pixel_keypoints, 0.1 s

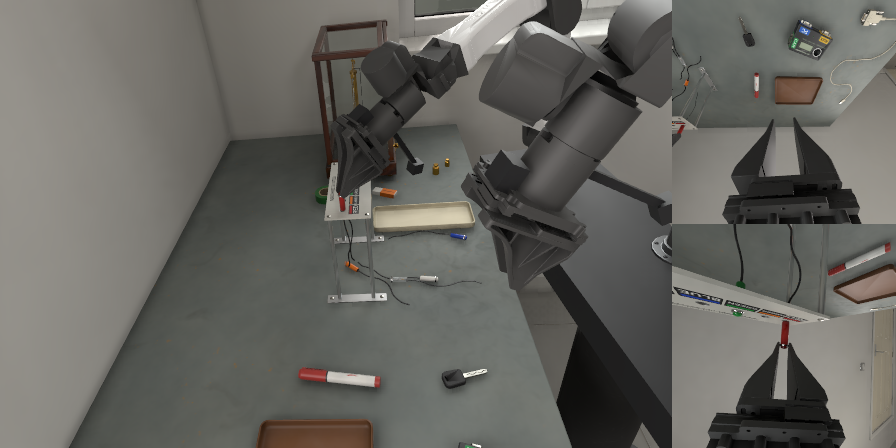R 14 -58 809, -71 71 2, 46 48 -75, 12. L 190 52 503, -40 76 50, 9 58 -81, 25. Camera 1445, -11 -81 -58

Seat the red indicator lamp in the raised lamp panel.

R557377503503445500511455504 L752435500685593500668551500
